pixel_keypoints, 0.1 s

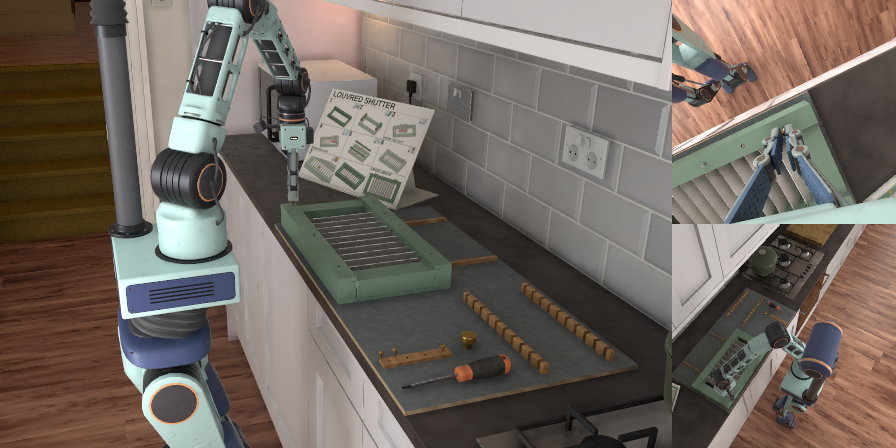R -107 -79 1835, -1 93 36, -13 -35 93, 7. Base. Camera 712, 1 -93 -36

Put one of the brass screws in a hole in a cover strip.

R456385501457456503456452499 B500500500
